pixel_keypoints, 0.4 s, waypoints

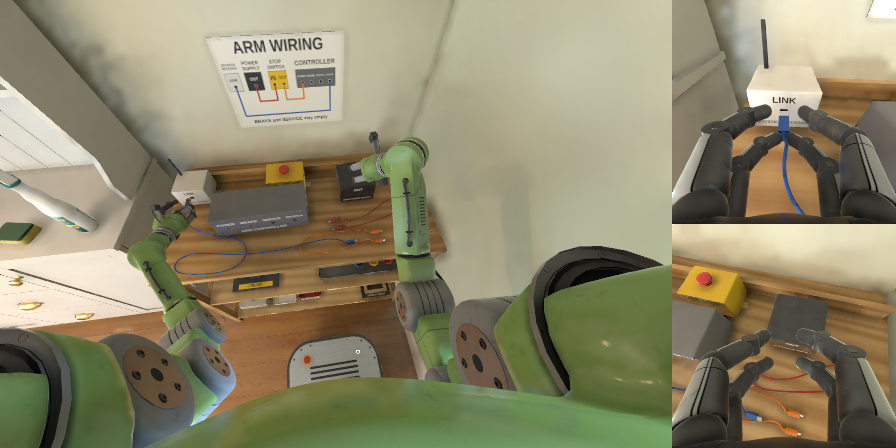R 87 -172 726, -26 -12 96, 92 -33 21, 27, tips 19 -21 146, 18 22 147, -18 22 147, -18 -21 147. L -559 -65 823, -13 -62 77, 99 -12 7, 28, tips 18 23 147, 18 -22 147, -18 -9 147, -18 9 147. Base. Camera 739, 0 -53 -85

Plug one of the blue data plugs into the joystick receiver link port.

R542413500520422502531418499t500500500i500500499m500500500r500500500 L337502521359470519342472516i500500500m500509496r500491497 B500500500
